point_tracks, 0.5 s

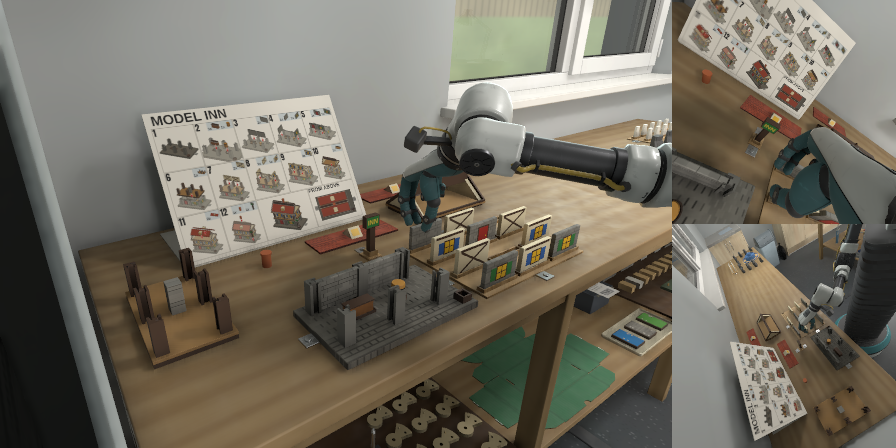R 145 -6 779, 0 92 39, -45 -35 82, 20, tips 15 29 124, 24 64 125, 6 64 125, -10 40 66, -22 39 60. Base. Camera 400, -2 -92 -40
0: (423.6, 152.3, 0.732)
1: (425.3, 223.8, 0.763)
2: (411.5, 215.9, 0.796)
3: (0.015, 0.029, 0.124)
4: (0.024, 0.064, 0.125)
5: (0.006, 0.064, 0.125)
6: (-0.010, 0.040, 0.066)
7: (-0.022, 0.039, 0.060)
base: (0.000, 0.000, 0.000)

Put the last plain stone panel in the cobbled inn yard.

0: (423.9, 152.3, 0.734)
1: (425.6, 223.7, 0.764)
2: (411.8, 215.9, 0.797)
3: (0.015, 0.029, 0.125)
4: (0.024, 0.065, 0.126)
6: (-0.010, 0.040, 0.065)
7: (-0.021, 0.039, 0.059)
base: (-0.007, -0.091, 0.090)
